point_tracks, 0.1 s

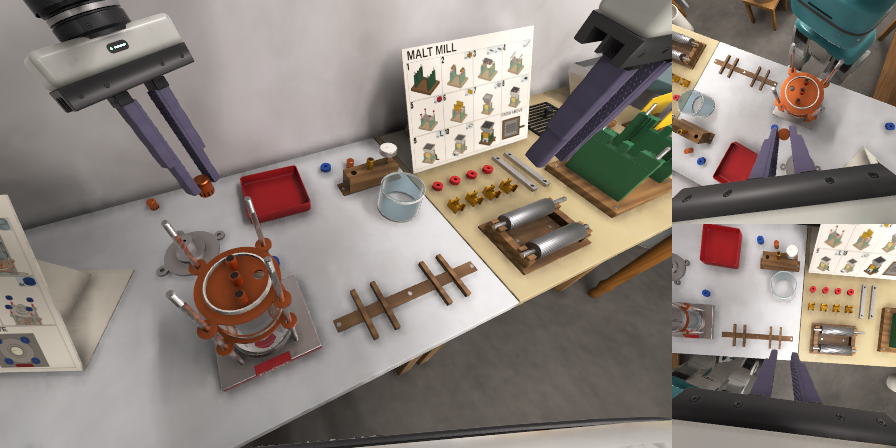R 255 -87 332, -5 52 85, 94 -26 21, 24. L -180 -60 372, 28 74 61, -57 64 -51, 20. Base. Head -4 51. Camera 522, 0 -63 -78
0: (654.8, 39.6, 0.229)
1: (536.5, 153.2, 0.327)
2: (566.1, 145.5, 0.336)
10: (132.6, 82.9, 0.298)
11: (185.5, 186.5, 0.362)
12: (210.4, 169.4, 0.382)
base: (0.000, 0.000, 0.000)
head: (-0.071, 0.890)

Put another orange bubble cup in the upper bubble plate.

0: (655.3, 39.9, 0.229)
1: (536.7, 153.4, 0.327)
2: (566.4, 145.7, 0.336)
10: (126.3, 69.1, 0.255)
11: (180.4, 191.0, 0.317)
12: (208.5, 177.2, 0.331)
